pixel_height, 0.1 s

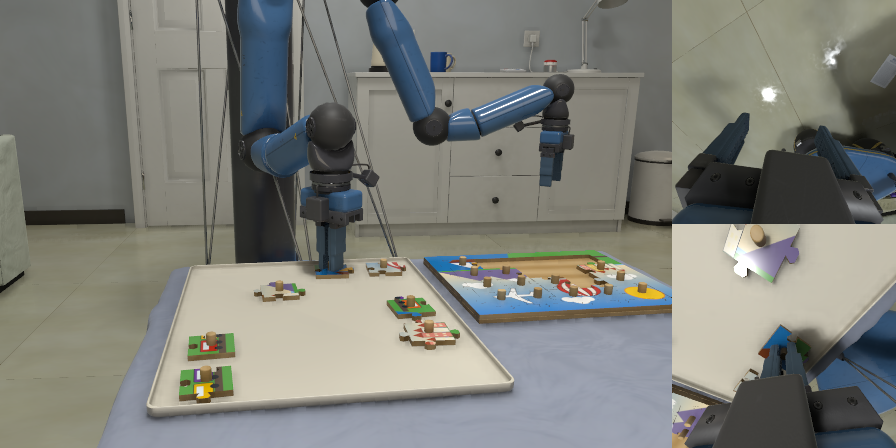R -8 297 955, 0 100 0, -79 0 61, 11. L 551 249 1519, 0 100 0, -53 0 -85, 94. Base. Camera 322, 0 24 97, 100 0 0

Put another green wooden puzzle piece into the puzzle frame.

R330258029500496500490 B500500500
